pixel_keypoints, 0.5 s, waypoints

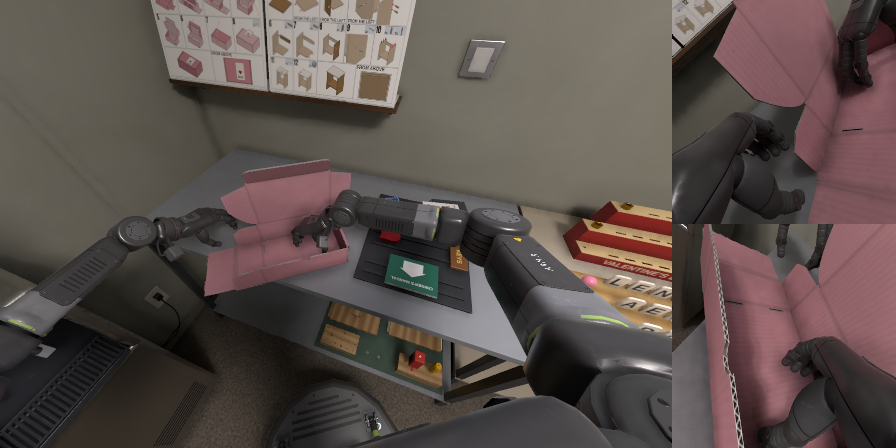R -79 73 705, -1 68 73, -92 -30 26, 79, tips 15 -1 124, 21 94 126, 4 93 125, -13 95 122, -28 95 107. L -335 31 680, 19 44 88, -54 79 -28, 51, tips 15 -14 125, 21 -79 125, 4 -80 125, -12 -80 122, -28 -82 110. Base. Head -12 44. Camera 1382, 1 -68 -73

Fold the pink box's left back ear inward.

R471497508487543507462529505t500501500i500499500m500500501r500500500l500500500 L376515450397550464410523460t500500500m500500501r500500500l500501500 B500500500
